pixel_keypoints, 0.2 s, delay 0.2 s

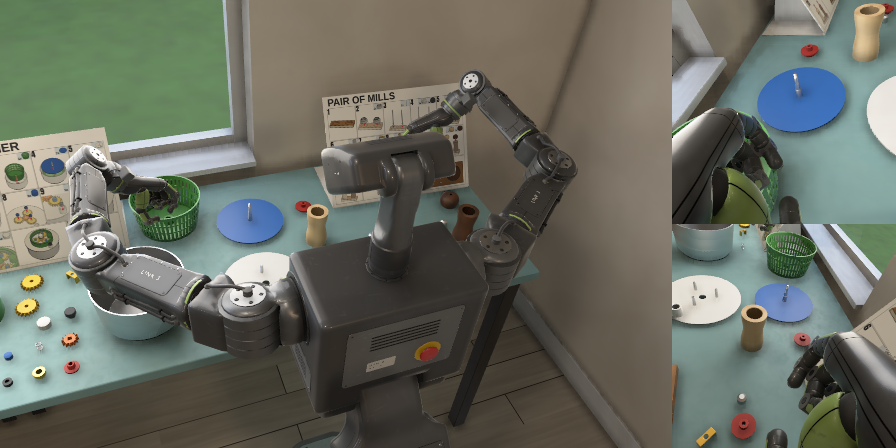R 203 -155 1468, -13 95 30, -98 -16 9, 24, tips 16 20 106, 17 74 108, 6 44 74, -10 40 66, -22 39 60. L -403 -13 1400, 26 85 46, -57 52 -63, 14, tips 17 -26 106, 17 -68 108, 6 -43 74, -10 -40 66, -22 -39 59. Base. Camera 1079, 6 -74 -67

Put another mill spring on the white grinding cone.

R589333500590407500571403500t500500500i500500500m500500500l500500500 L271466496290536500299526497t499500500i500500500m500499500r500500500l500501500 B500500500
